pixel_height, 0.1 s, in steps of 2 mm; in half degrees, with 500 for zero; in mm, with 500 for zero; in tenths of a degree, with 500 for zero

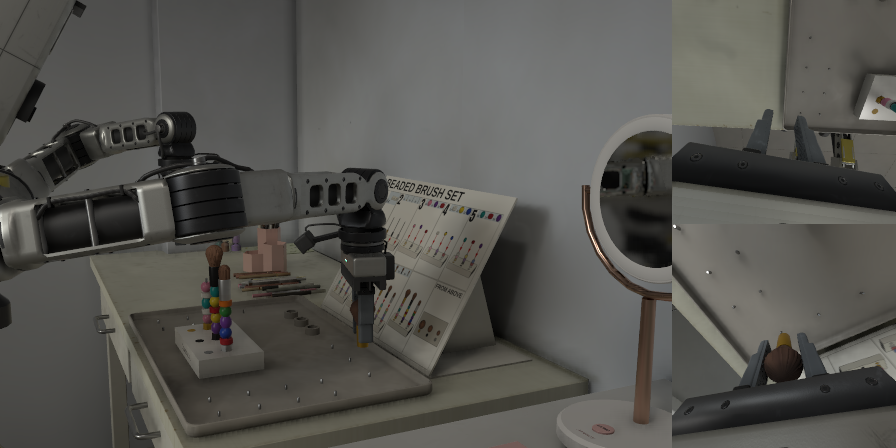R 39 321 1021, 1 100 0, -15 0 99, 36. L -301 240 1355, 0 100 0, 24 0 -97, 30. Base. Camera 1147, 0 16 99, 100 0 0

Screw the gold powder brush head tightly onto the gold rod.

R341300433499482501464 L179236454 B500500500
